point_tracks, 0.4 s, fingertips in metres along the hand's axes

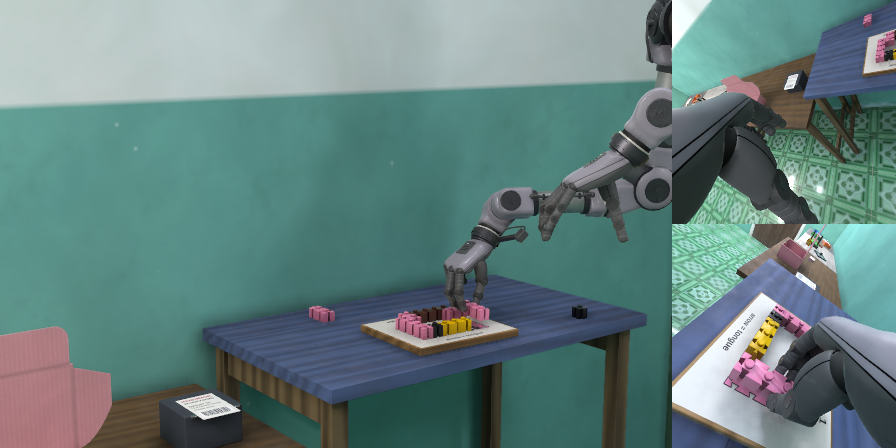R 284 172 2177, 2 99 12, -86 8 -51, 18, tips 16 29 124, 22 62 126, 5 62 124, -12 43 56, -28 40 51. L 397 15 1616, -1 99 15, 97 4 -23, 96, tips 15 12 123, 26 -105 124, 5 -106 125, -16 -106 122, -40 -102 103. Base. Camera 611, -1 -98 -18
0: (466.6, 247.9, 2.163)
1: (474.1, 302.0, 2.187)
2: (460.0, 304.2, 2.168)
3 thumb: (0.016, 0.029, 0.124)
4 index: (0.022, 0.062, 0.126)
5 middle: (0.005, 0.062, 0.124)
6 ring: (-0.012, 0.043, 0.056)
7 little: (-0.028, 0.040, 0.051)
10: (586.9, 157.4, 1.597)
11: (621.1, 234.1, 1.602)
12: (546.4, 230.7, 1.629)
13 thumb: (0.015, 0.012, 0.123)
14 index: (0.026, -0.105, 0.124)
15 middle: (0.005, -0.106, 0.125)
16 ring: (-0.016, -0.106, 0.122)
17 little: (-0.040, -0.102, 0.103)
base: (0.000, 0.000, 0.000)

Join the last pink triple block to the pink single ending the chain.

0: (466.4, 252.6, 2.165)
1: (471.3, 307.0, 2.185)
2: (462.6, 308.4, 2.173)
3 thumb: (0.021, 0.064, 0.109)
4 index: (0.020, 0.042, 0.117)
5 middle: (0.005, 0.048, 0.118)
7 little: (-0.028, 0.040, 0.050)
